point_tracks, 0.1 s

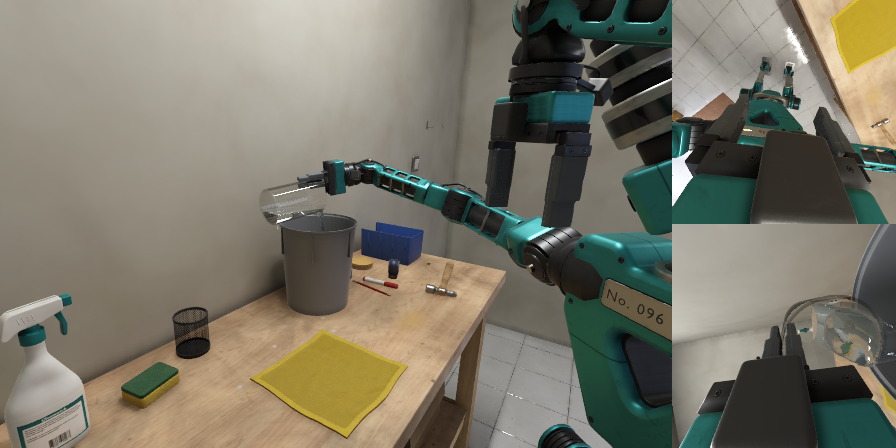R -96 -119 1034, -93 19 -30, 8 94 34, 10. L 222 -22 426, -2 97 25, -18 -25 95, 94. Camera 545, 2 -97 -25
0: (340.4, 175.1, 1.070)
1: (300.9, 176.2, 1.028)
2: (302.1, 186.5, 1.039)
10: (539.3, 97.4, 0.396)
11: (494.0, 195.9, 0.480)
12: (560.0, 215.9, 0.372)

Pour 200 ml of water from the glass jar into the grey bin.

0: (341.2, 175.5, 1.071)
1: (302.0, 177.2, 1.031)
2: (302.6, 184.2, 1.037)
10: (540.2, 97.2, 0.395)
11: (494.6, 195.9, 0.480)
12: (560.9, 215.8, 0.371)
